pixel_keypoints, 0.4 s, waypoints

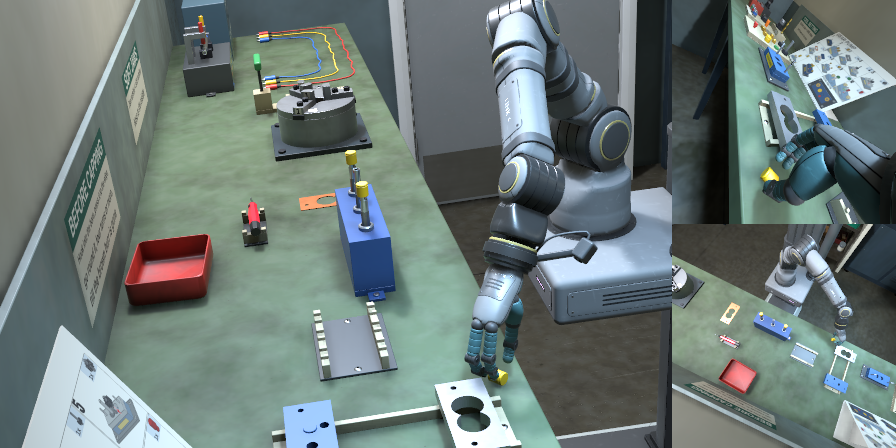R 196 167 1134, 11 90 42, -66 38 -65, 26, tips 13 20 105, 18 58 105, 3 58 105. Base. Camera 685, -11 -90 -42

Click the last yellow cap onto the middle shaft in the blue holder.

R656594507670710505651734508t500501500i500500500 B500500500
